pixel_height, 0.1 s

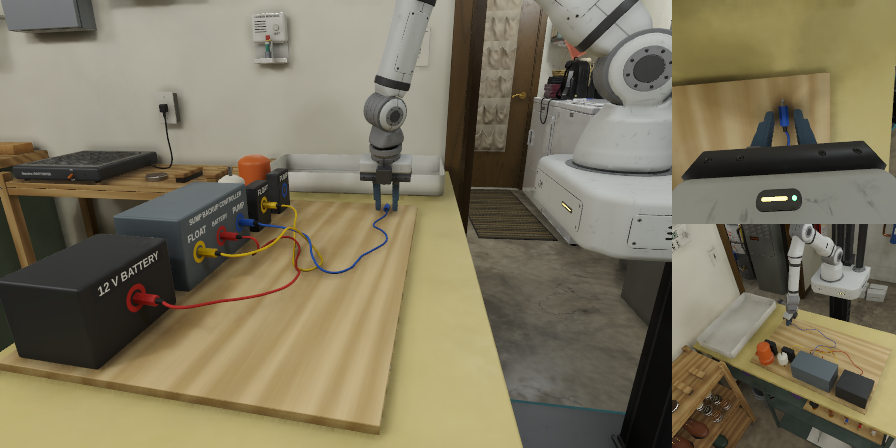R 113 280 932, 6 97 25, 97 0 -23, 28. Base. Camera 308, -1 33 94, 100 2 0

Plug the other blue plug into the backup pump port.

R386204028500500500472 B500500500
